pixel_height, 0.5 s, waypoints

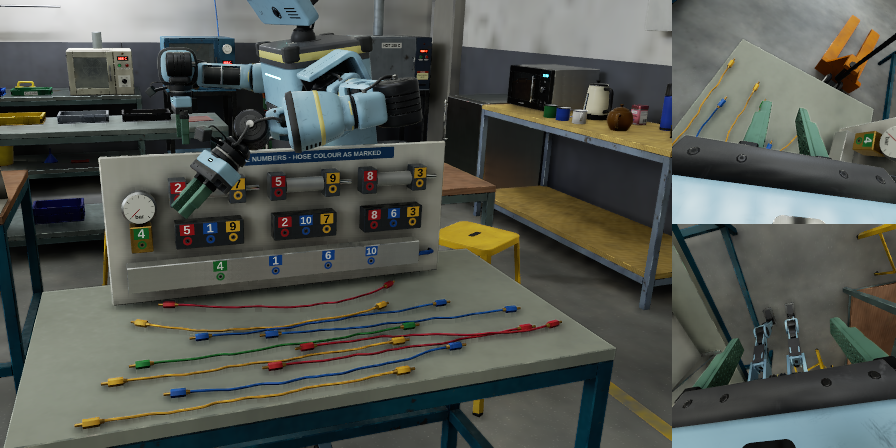R -447 344 1918, 0 100 0, -34 0 94, 110. L -297 363 1237, -63 69 -35, -54 -6 84, 32. Base. Camera 671, 0 30 95, 100 -1 0

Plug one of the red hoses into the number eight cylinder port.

R182136327 L186214297473530514500 B500500500
